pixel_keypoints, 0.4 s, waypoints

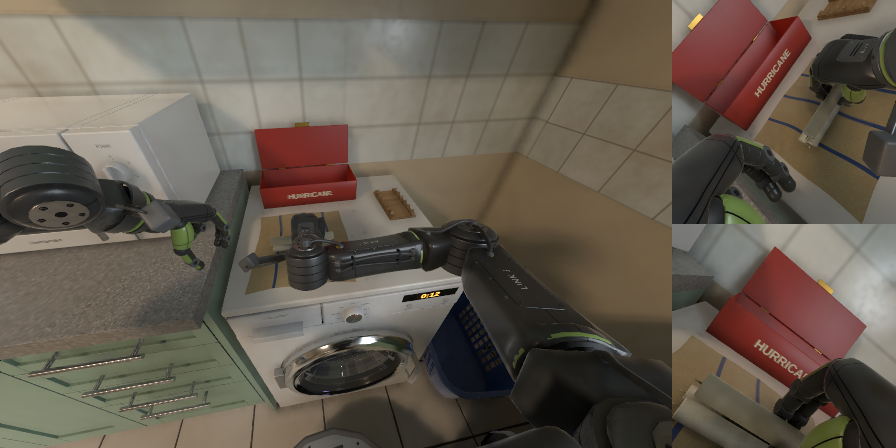R -86 41 583, -7 36 93, -10 -93 35, 8, tips 15 37 123, 23 60 125, 6 61 124, -10 43 56, -22 42 50. L -238 53 423, 0 77 64, -30 61 -73, 42, tips 15 -19 124, 24 -75 125, 6 -75 125, -10 -40 66, -22 -39 60. Base. Camera 1305, 0 -77 -64

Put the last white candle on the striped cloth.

R461514539466541534465530529t501512496i499493498m500495498r500500500l500500500 L347461501361560496386522506t500500500i500500500m500500500r500500500l500500500 B500500500
